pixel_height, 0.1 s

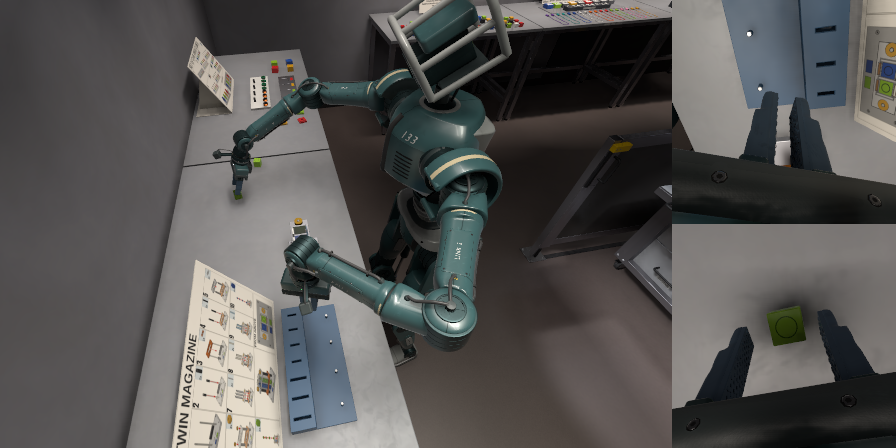R -410 864 988, -32 94 -13, -37 0 93, 54. L -75 748 403, 0 100 -2, -99 1 16, 12. Base. Camera 919, -1 74 67, 100 1 0

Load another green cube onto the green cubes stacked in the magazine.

R237189037500500500500 L309304172 B500500500
